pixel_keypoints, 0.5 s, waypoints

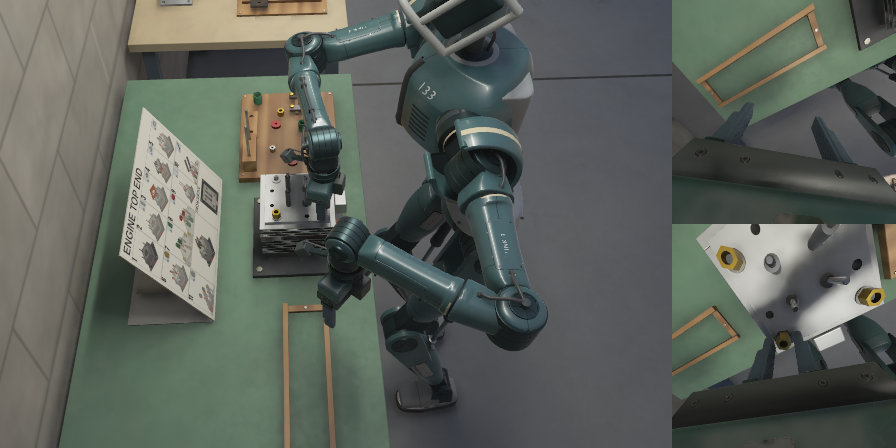R -27 -32 1597, -1 62 79, 23 -76 60, 26. L 17 153 1369, -1 61 79, 61 -62 49, 82. Base. Camera 1382, 1 -62 -79

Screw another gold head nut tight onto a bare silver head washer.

R487422500494484504478469497 L509566500
